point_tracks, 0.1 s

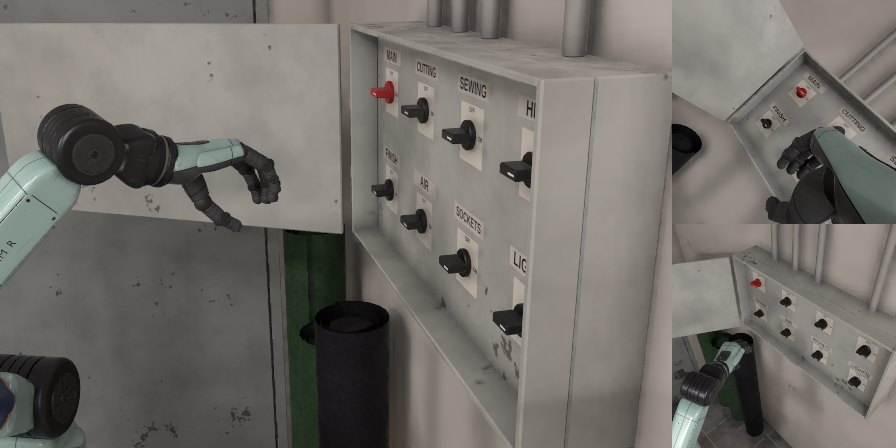R -115 -19 992, 49 71 50, 56 -70 43, 36, tips 15 22 124, 21 72 125, 4 74 125, -12 74 122, -27 76 109. Camera 1574, -2 -95 -31
0: (189.3, 135.8, 0.932)
1: (231.1, 223.1, 0.980)
2: (257.9, 192.9, 1.005)
3: (0.015, 0.022, 0.124)
4: (0.021, 0.072, 0.125)
5: (0.004, 0.074, 0.125)
6: (-0.012, 0.074, 0.122)
7: (-0.027, 0.076, 0.109)

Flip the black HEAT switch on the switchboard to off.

0: (188.8, 141.0, 0.860)
1: (250.4, 224.4, 0.913)
2: (276.1, 185.1, 0.930)
3: (0.015, 0.020, 0.124)
4: (0.021, 0.073, 0.125)
5: (0.004, 0.073, 0.125)
